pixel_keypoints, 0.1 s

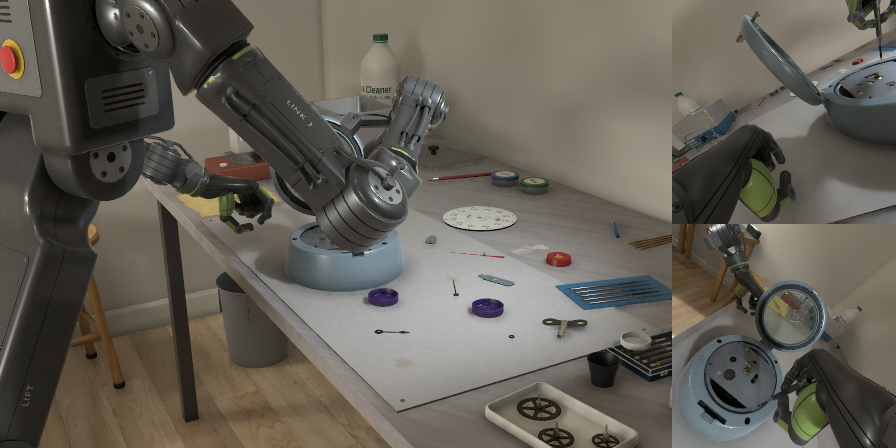R 76 -43 1401, 3 90 43, -36 -39 85, 0, tips 17 36 106, 19 53 108, 6 45 62, -10 43 56, -22 42 51. L -150 9 1599, 41 87 29, -78 50 -39, 3, tips 17 -34 107, 18 -60 107, 6 -43 74, -10 -40 66, -21 -39 59. Base. Camera 554, -4 -94 -33

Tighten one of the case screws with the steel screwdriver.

R545358501548463502540457499t501507496i502492495r500500500l500500500 L393423500415511499428500501t500500500i500500500m500500499r500500500l500500500 B500500500
